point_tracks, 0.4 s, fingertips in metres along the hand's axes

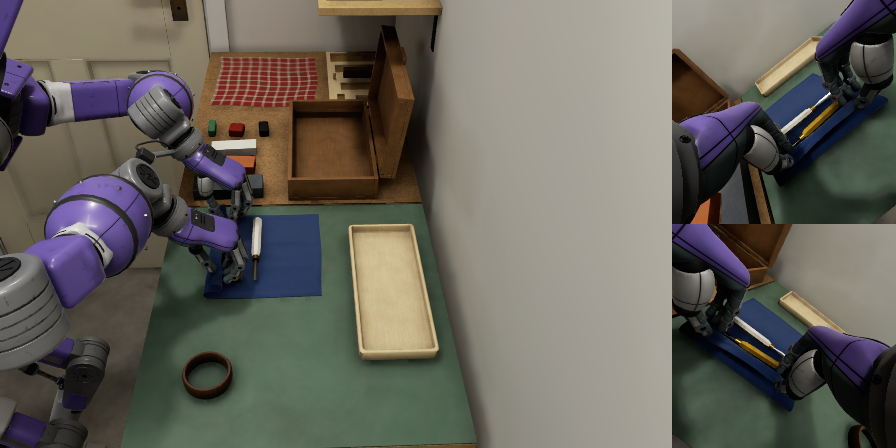R -195 70 1051, -2 72 70, 99 -10 14, 8, tips 15 36 124, 22 58 126, 4 60 124, -13 59 122. L -201 -15 1150, -2 78 62, -99 -8 7, 8, tips 15 -36 124, 21 -57 127, 4 -60 125, -13 -61 122. Base. Camera 1634, 2 -75 -66
0: (210.0, 212.7, 0.968)
1: (209.7, 266.2, 1.049)
2: (226.6, 264.3, 1.053)
3 thumb: (0.015, 0.036, 0.124)
4 index: (0.022, 0.058, 0.126)
5 middle: (0.004, 0.060, 0.124)
6 ring: (-0.013, 0.059, 0.122)
10: (218.9, 159.1, 1.076)
11: (217.4, 214.1, 1.151)
12: (232.2, 215.4, 1.149)
13 thumb: (0.015, -0.036, 0.124)
14 index: (0.021, -0.057, 0.127)
15 middle: (0.004, -0.060, 0.125)
16 ring: (-0.013, -0.061, 0.122)
base: (0.000, 0.000, 0.000)

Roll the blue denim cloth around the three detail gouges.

0: (222.2, 212.5, 0.969)
1: (213.3, 266.7, 1.048)
2: (245.2, 263.2, 1.056)
3 thumb: (0.015, 0.023, 0.124)
4 index: (0.021, 0.071, 0.126)
5 middle: (0.004, 0.071, 0.125)
6 ring: (-0.012, 0.071, 0.121)
10: (230.7, 158.9, 1.077)
11: (221.8, 213.3, 1.153)
12: (249.9, 215.7, 1.149)
13 thumb: (0.015, -0.023, 0.124)
14 index: (0.021, -0.071, 0.125)
15 middle: (0.004, -0.070, 0.125)
16 ring: (-0.013, -0.071, 0.122)
